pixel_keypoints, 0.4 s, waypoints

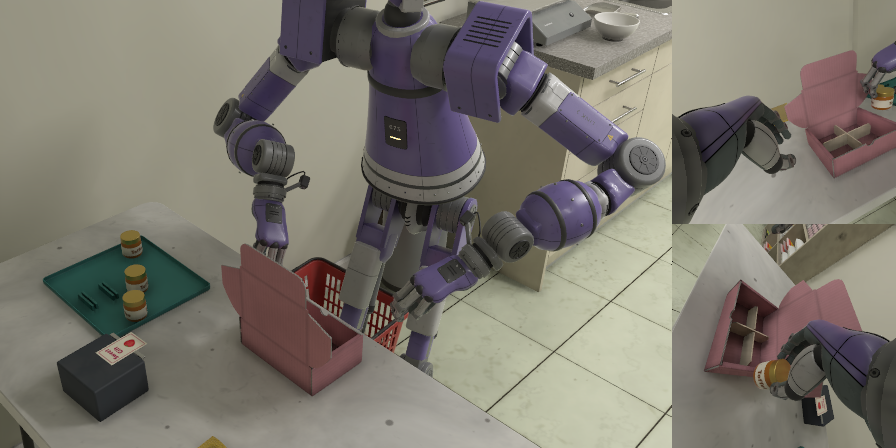R -147 90 1540, -35 84 41, 32 52 -80, 37, tips 16 20 124, 24 71 125, 7 73 125, -10 42 56. L 127 155 1393, -46 69 56, 72 -9 69, 25, tips 15 -27 124, 23 -67 125, 6 -67 125, -10 -40 66. Base. Camera 1054, 2 -84 -54

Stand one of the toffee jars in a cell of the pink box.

R483541452459610449465629456t501518496i499491498m500491498r500499501 L604561500576624499562630501t500500500i500500500m500500500r500501499 B500500500
